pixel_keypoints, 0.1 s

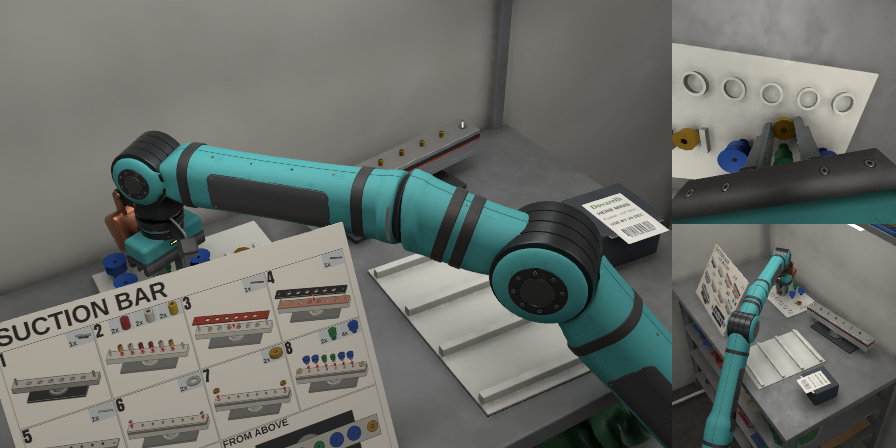R -248 103 1284, 5 81 58, -65 47 -60, 28. Base. Camera 849, -4 -81 -59

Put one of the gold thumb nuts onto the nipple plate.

R326500497345588491334599503 B500500500
